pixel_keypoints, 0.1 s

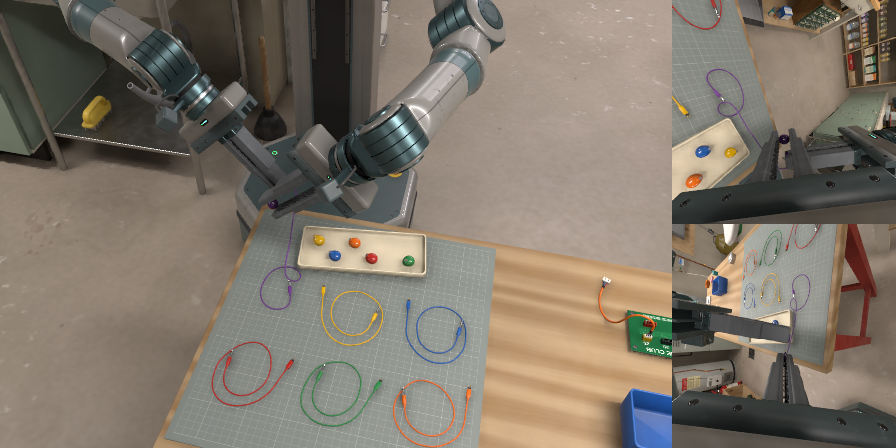R -89 -66 1009, 66 68 33, -66 32 67, 3. L -95 -31 972, -65 29 70, -66 -68 -33, 19. Camera 768, 0 -68 -73

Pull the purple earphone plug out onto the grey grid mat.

R392357501447436504440441501 L490427496436460500444473494
